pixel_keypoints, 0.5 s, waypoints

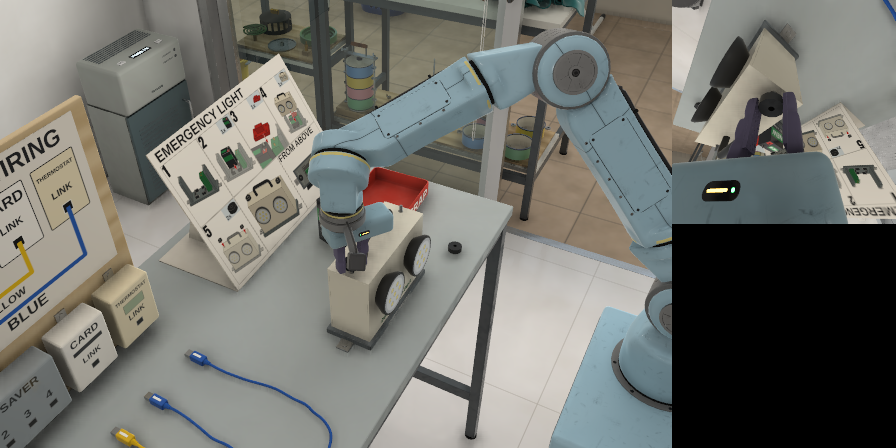R 13 63 1107, 3 78 63, -91 29 -30, 26. Camera 928, -4 -77 -64

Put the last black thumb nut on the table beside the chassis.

R502463460514551461494562464
